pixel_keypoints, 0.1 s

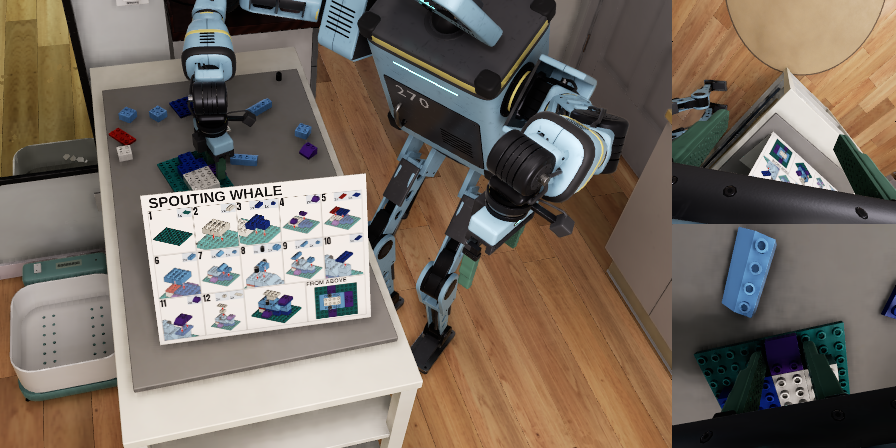R -280 -131 1788, -6 66 75, 52 66 -54, 40. L 241 55 1204, -6 67 74, -70 50 -51, 110. Base. Camera 1296, 6 -67 -74

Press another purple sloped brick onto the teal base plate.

R377357500375403500386427500 L668474500 B500500500
